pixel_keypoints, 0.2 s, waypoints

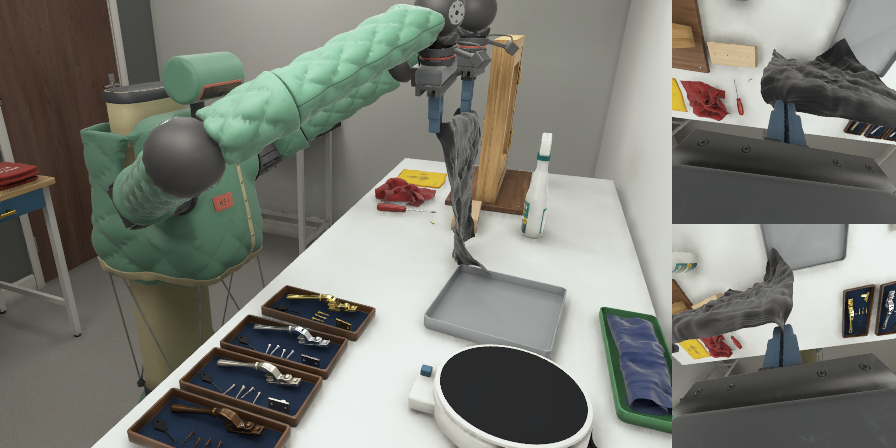R 193 -192 975, 7 85 52, -44 50 -75, 2. L 303 -273 1169, -1 92 39, -45 35 -82, 3. Base. Camera 558, 0 -92 -39

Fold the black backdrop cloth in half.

R599256498599348496597353500 L633242498627325496630321501 B500500500
